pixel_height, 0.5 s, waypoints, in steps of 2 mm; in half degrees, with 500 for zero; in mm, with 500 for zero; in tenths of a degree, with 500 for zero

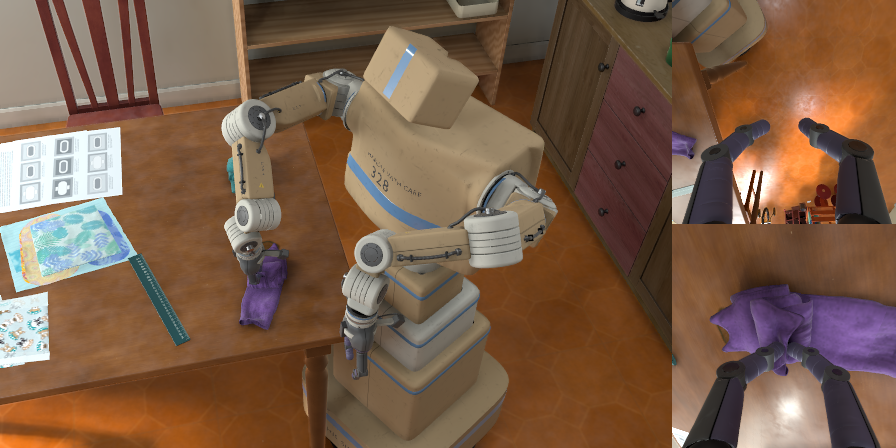R -174 1444 1241, 5 94 35, -11 35 -93, 2, tips 0 -8 148, 0 11 149. L 47 1329 900, -7 100 -3, 24 -1 -97, 30, tips 0 24 146, 0 -23 147. Base. Camera 2265, 1 72 70, 100 -1 0

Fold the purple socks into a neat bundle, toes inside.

R256268414497500500498t500536476i500450461 L352363468500500500501t500500500i500499500 B500500500
